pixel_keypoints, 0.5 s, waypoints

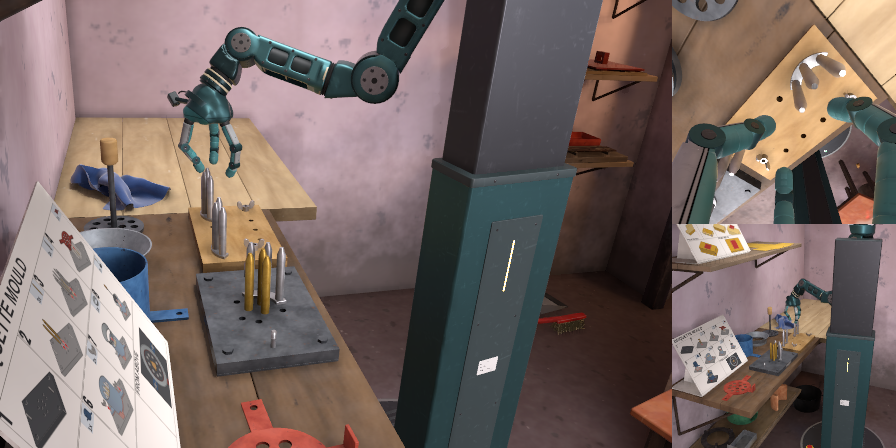R -258 -121 1232, -7 92 38, 86 -14 50, 64, tips 0 -18 152, 45 26 153, -45 26 152. Base. Camera 539, 8 -92 -39

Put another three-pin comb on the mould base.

R366319533347403540385403525t500500500i500500500m500500500 B500500500
